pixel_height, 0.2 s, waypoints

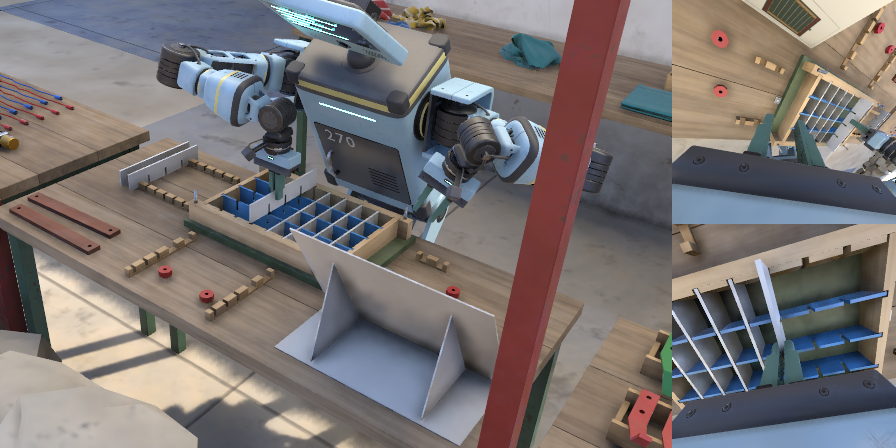R -100 867 1589, 0 100 0, -81 0 58, 4. L 231 752 1335, -35 90 25, -83 -43 35, 30. Base. Camera 960, 3 51 86, 100 -5 0

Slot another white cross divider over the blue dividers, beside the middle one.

R276194088500500500496 L425210208 B500500500
